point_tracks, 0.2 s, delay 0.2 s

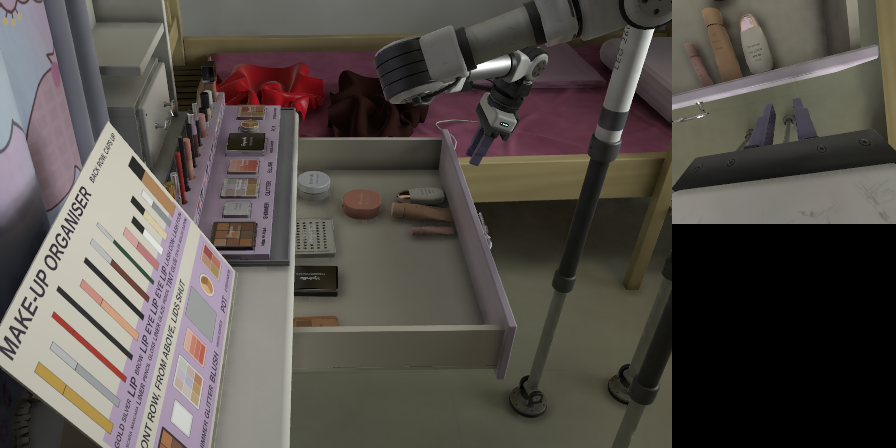R 292 -145 1440, -34 77 53, -3 -57 82, 26. Base. Camera 804, 2 -81 -58
0: (500.0, 105.0, 1.376)
1: (475.4, 159.7, 1.421)
2: (471.1, 149.0, 1.459)
base: (0.000, 0.000, 0.000)

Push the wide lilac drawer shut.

0: (480.5, 108.3, 1.378)
1: (456.0, 162.5, 1.424)
2: (452.3, 151.6, 1.461)
